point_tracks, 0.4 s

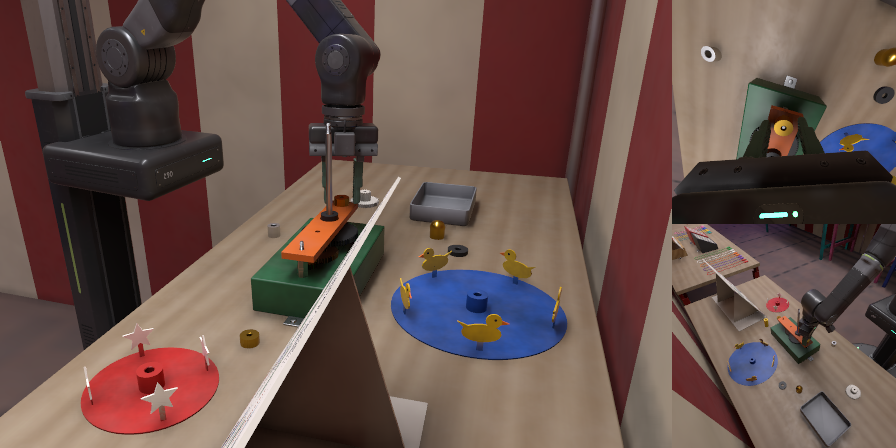R 10 -48 952, -1 95 31, 100 -1 7, 38. Base. Camera 426, -1 -93 -38
0: (342.1, 124.1, 0.914)
1: (324.0, 195.0, 0.950)
2: (357.8, 194.8, 0.954)
base: (0.000, 0.000, 0.000)

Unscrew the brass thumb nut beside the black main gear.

0: (341.7, 124.0, 0.915)
1: (329.6, 191.4, 0.972)
2: (352.5, 198.3, 0.931)
